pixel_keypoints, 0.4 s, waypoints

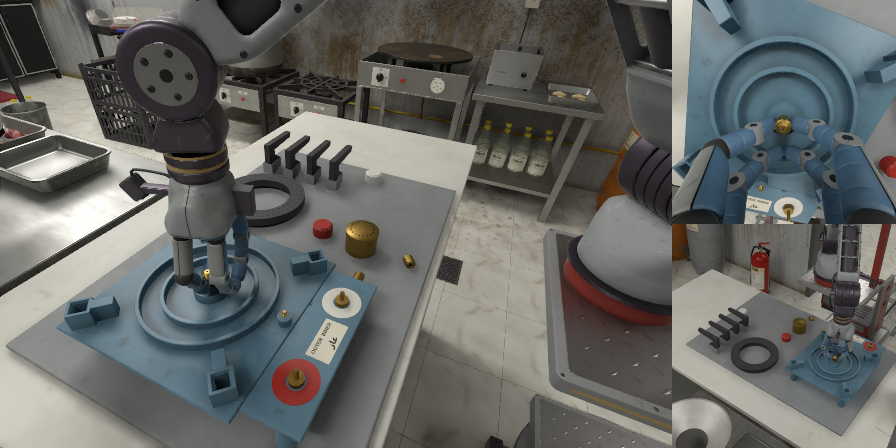R -146 66 448, -4 81 59, 9 -58 81, 16, tips 18 -16 146, 18 15 146, -18 7 145, -18 -8 145. Base. Camera 417, 4 -80 -59

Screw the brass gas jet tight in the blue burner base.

R369444532393574536375552517t500500500i500501500m500507501r500493501 B500500500
